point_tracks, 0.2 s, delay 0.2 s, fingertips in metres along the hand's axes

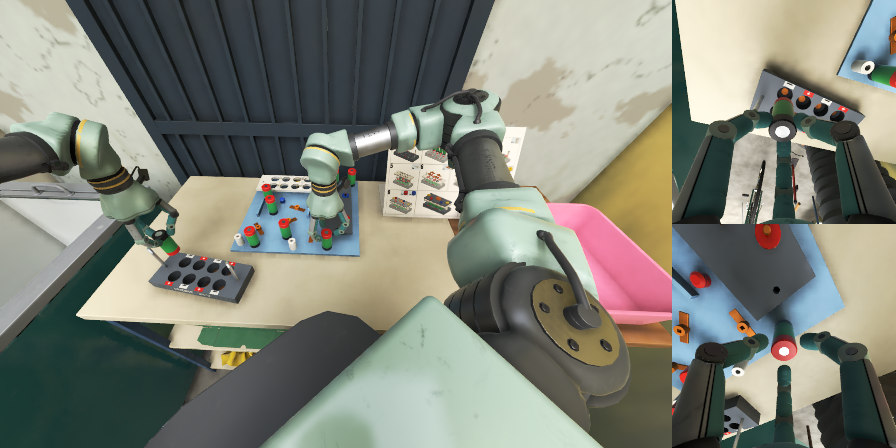R -28 19 643, 0 68 73, 37 68 -63, 42, tips 0 -29 146, 26 14 146, -25 15 147. L -428 27 544, -1 68 73, 74 -49 47, 26, tips 0 20 147, 20 -12 146, -17 -10 146. Base. Head -37 47. Camera 1391, 0 -68 -73
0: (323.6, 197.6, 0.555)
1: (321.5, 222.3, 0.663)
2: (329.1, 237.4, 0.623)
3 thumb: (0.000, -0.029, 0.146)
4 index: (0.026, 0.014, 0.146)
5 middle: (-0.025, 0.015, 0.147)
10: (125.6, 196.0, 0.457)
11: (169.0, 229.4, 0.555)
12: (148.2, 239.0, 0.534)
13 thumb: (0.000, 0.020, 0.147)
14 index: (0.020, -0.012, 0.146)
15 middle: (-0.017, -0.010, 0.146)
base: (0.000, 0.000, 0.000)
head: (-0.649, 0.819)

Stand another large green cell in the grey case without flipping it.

0: (323.8, 201.0, 0.563)
1: (321.7, 224.7, 0.671)
2: (329.2, 239.9, 0.632)
10: (146.9, 219.1, 0.506)
11: (180.3, 247.4, 0.600)
12: (167.9, 253.7, 0.586)
13 thumb: (0.001, 0.004, 0.140)
14 index: (0.002, 0.002, 0.136)
15 middle: (-0.006, -0.002, 0.140)
head: (-0.647, 0.818)
